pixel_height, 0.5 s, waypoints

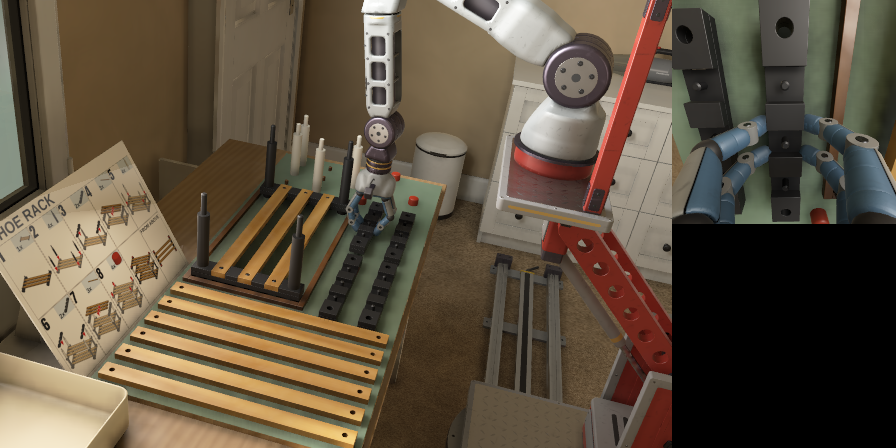R 172 818 1477, 0 100 1, -97 0 25, 30, tips 18 -21 146, 18 25 146, -18 24 146, -18 -22 146. Base. Camera 855, 5 49 87, 99 -11 0

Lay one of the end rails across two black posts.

R379152228500452500485t500520492i500471488m500472488r500526489
